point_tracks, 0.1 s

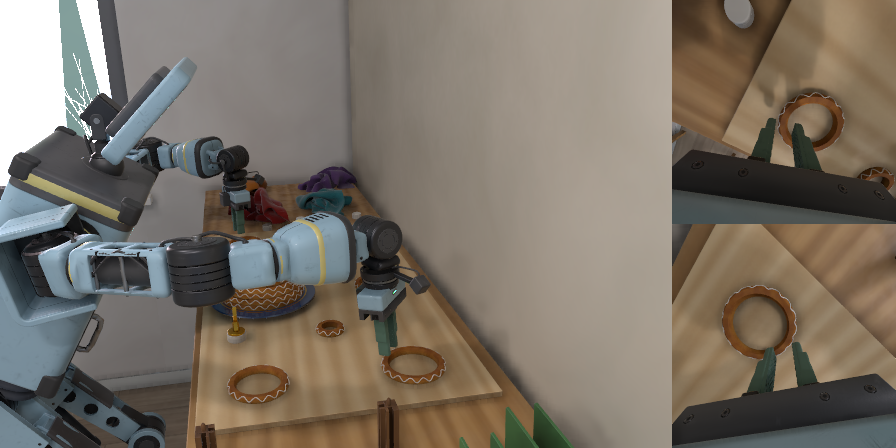R 95 221 1150, 12 95 28, -45 30 -84, 24. L -286 12 1850, 3 94 33, 48 27 -83, 24. Base. Camera 652, -4 -95 -32
0: (380.2, 282.8, 1.116)
1: (391.5, 338.0, 1.168)
2: (382.4, 349.1, 1.131)
10: (234.6, 187.9, 1.811)
11: (240.5, 229.1, 1.832)
12: (235.3, 225.0, 1.868)
base: (0.000, 0.000, 0.000)

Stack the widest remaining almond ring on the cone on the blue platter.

0: (392.2, 292.4, 1.103)
1: (402.6, 348.5, 1.153)
2: (392.5, 359.4, 1.118)
